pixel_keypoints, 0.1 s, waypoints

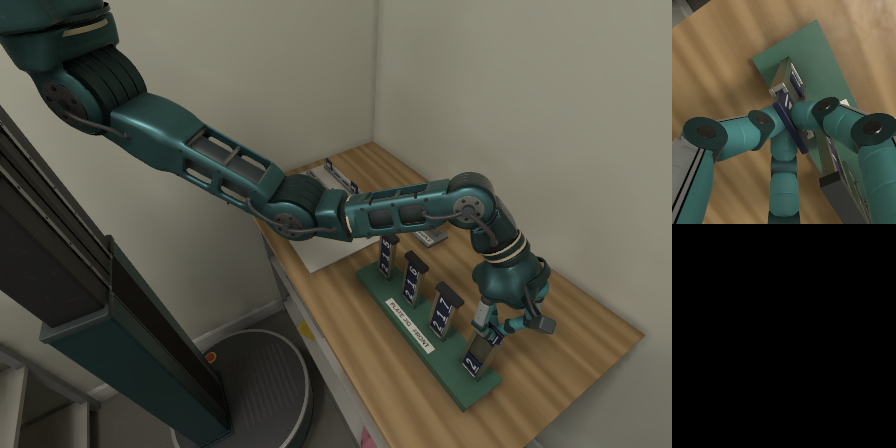R 267 173 531, 10 83 55, -86 -21 47, 2, tips 0 -7 152, 12 7 152, -6 4 152. Base. Camera 1551, -5 -72 -69

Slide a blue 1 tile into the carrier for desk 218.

R672575502663657504653651500t500508495i489494494m509495494 B500500500
